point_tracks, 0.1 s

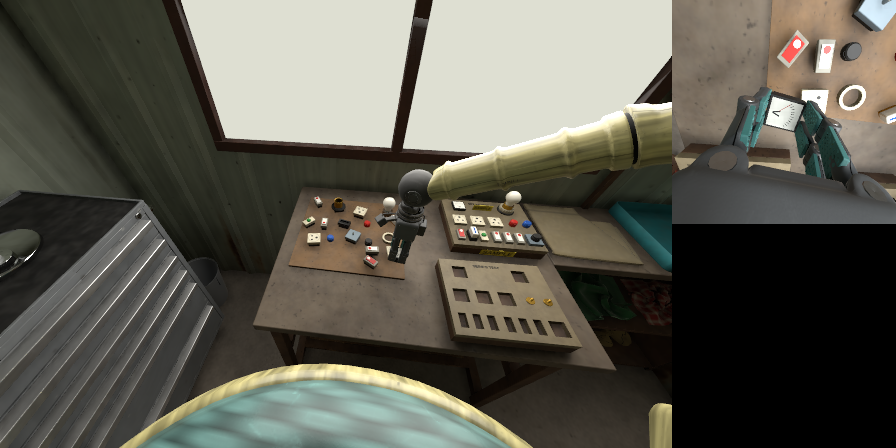R 188 79 749, -1 70 71, 30 -68 67, 44. Base. Camera 689, 0 -71 -71
0: (406.3, 221.0, 0.663)
1: (396.2, 257.5, 0.727)
2: (399.0, 241.5, 0.770)
base: (0.000, 0.000, 0.000)

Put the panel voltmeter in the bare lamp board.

0: (431.3, 222.8, 0.653)
1: (420.0, 258.4, 0.720)
2: (420.0, 244.8, 0.756)
